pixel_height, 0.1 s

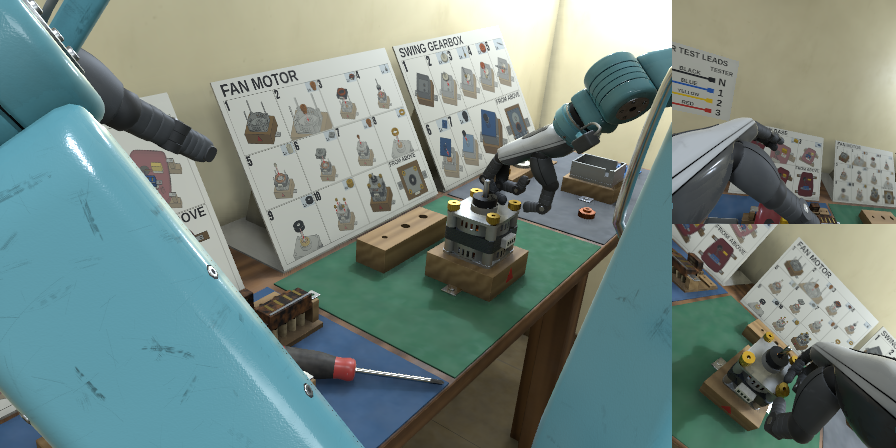R 269 378 842, 0 100 0, -75 0 66, 14, tips 17 27 106, 18 67 108, 7 44 74. L -130 112 371, 33 50 80, 89 13 -44, 96, tips 15 12 123, 21 -106 124, 4 -106 125. Base. Camera 484, 1 43 90, 100 -2 0

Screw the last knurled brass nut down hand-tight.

R512209106500500500493t500505500i500495500m500500500 B500500500
